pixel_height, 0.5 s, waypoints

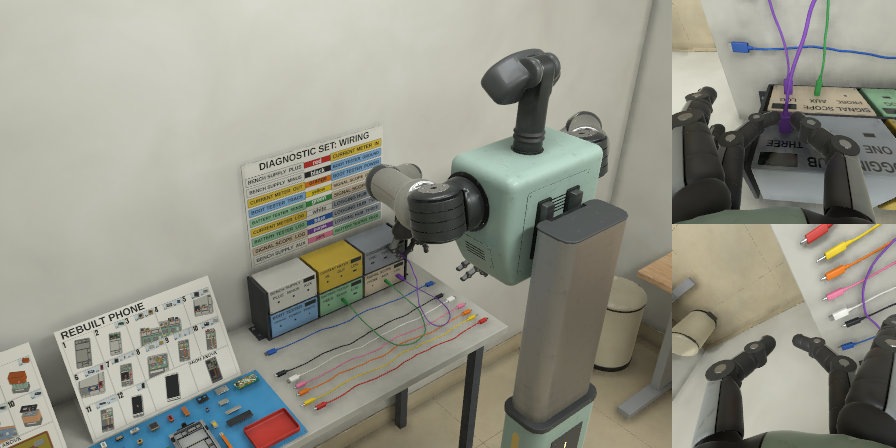R 461 1176 1700, -3 98 17, -98 0 -17, 18, tips 0 -19 145, 23 101 130, 0 17 146, -23 100 131. L 190 1159 1794, -4 98 18, -86 6 -50, 9, tips 0 16 144, 23 -78 145, 0 -11 146, -23 -78 145. Base. Camera 1299, -1 50 86, 100 3 0

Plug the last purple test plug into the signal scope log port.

R489273119499506500501t500500500i500501499m500500500r500503497 L402252141501501501492t500474486i500500500m500538475r500499500 B500500500
